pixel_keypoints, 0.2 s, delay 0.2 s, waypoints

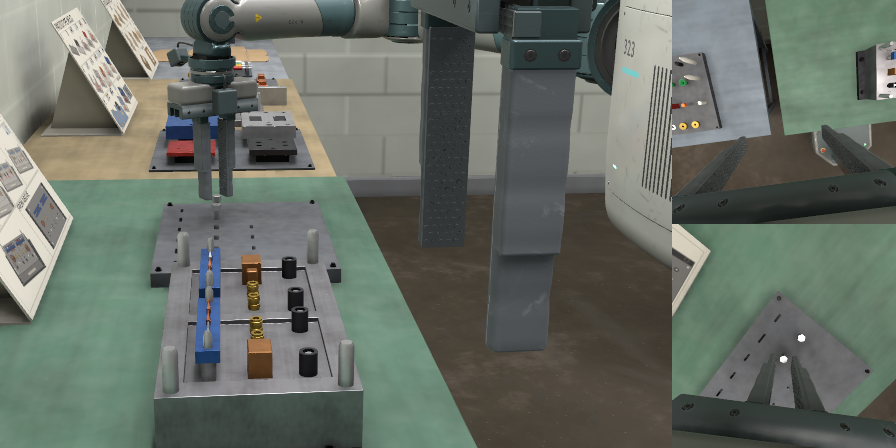R -184 -53 1487, -1 96 29, 80 -17 57, 25. L 67 20 472, -1 96 29, -12 -29 95, 128. Base. Camera 435, 1 -96 -29

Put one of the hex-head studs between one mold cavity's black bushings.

R377335501368454502391447500 L651186499602495500683651499 B500500500
